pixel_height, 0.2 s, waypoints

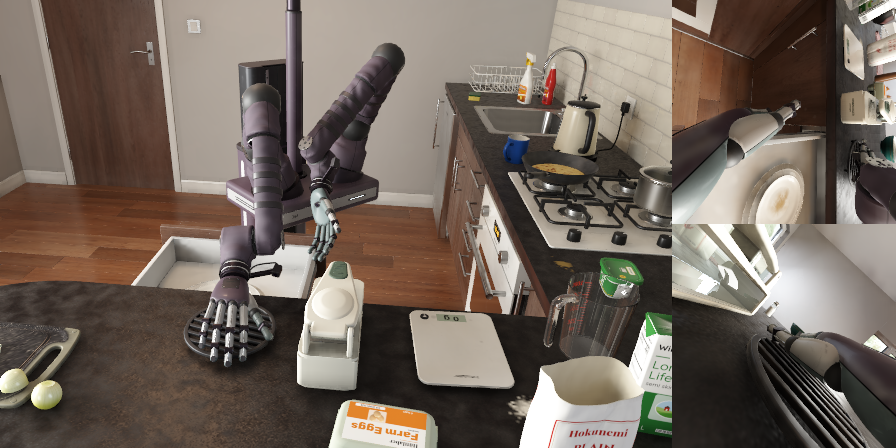R -179 692 846, -2 85 -53, 12 -53 -84, 15, tips 77 100 97, 31 126 135, 6 133 144, -20 126 137, -45 106 117. L -66 620 1258, -55 15 -82, -61 -74 27, 15, tips 77 -100 97, 31 -125 135, 6 -134 143, -20 -126 137, -45 -106 117. Camera 816, 1 43 90, 100 -3 0

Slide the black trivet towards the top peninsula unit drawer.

R234350122501500500498t500500500i499496502m500500500r501499501l500501500 L303227196500500500499i500500501m500500501l500500500
